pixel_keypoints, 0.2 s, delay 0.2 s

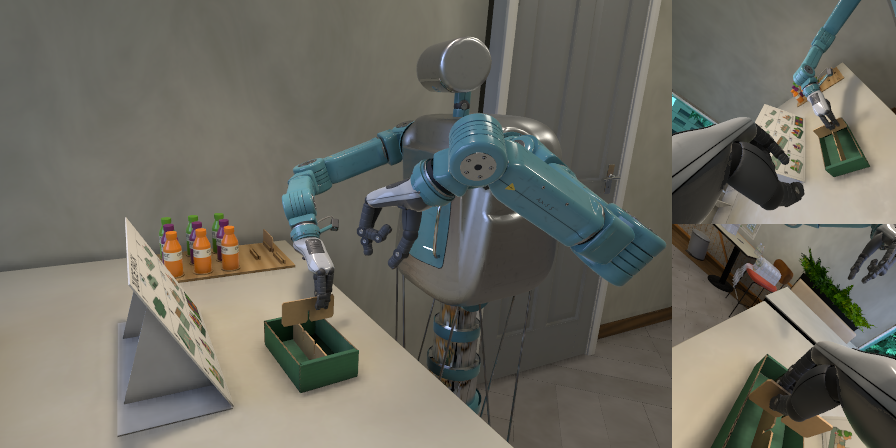R -30 167 1020, 1 98 20, 33 18 -92, 0, tips 14 39 124, 21 51 126, 4 53 125. L 69 45 721, -17 91 39, 75 37 -54, 17, tips 15 -24 124, 15 -70 125, 6 -43 74. Base. Camera 1408, 2 -96 -27

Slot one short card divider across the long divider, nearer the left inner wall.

R490547451489629452493634452t501511496i499492497m500498499 L561431500554550500534535500t500500500i500500500m500500500 B500500500
